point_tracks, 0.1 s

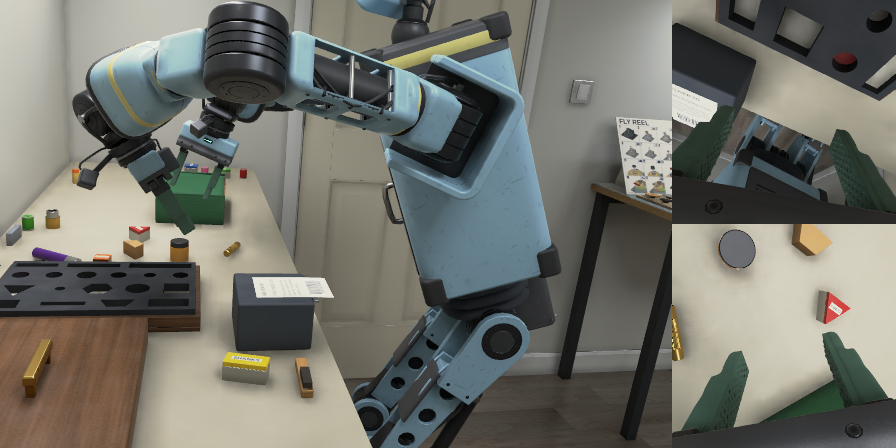R -296 -77 1243, -42 87 24, -91 -40 -15, 60. L -247 -4 976, 47 83 31, -36 -14 92, 77. Base. Camera 434, 9 -96 -28
0: (211.7, 131.8, 1.214)
1: (208.4, 193.2, 1.249)
2: (171.3, 177.3, 1.237)
10: (138.5, 156.2, 0.939)
11: (177.7, 216.7, 1.021)
12: (185.1, 224.9, 0.931)
base: (0.000, 0.000, 0.000)

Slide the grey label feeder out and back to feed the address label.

0: (211.8, 131.8, 1.214)
1: (208.5, 193.2, 1.249)
2: (171.4, 177.3, 1.237)
10: (140.6, 162.7, 0.927)
11: (180.8, 226.8, 0.998)
12: (199.0, 222.5, 0.918)
